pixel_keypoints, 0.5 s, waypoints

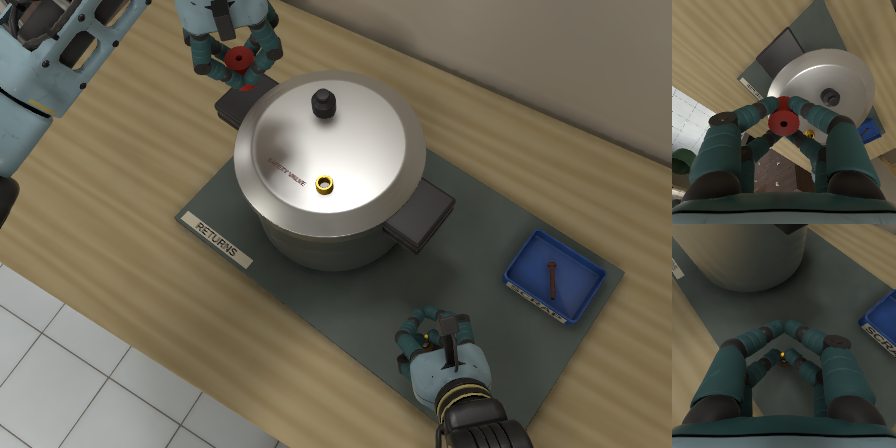R 112 129 739, -13 -39 91, 97 -22 4, 0, tips 19 -6 130, 19 7 131, -19 8 132, -19 -11 131. L -103 -173 645, 5 40 92, 98 -21 4, 8, tips 19 12 130, 19 -13 130, -19 -6 131, -19 8 130. Base. Camera 807, -5 -40 -92

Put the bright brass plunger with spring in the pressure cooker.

R613605228556524271575514273t500502499i500496498m500494498r500507497 L379137500413257500395262500t499491496i504512495m503508496r503495498 B500500500
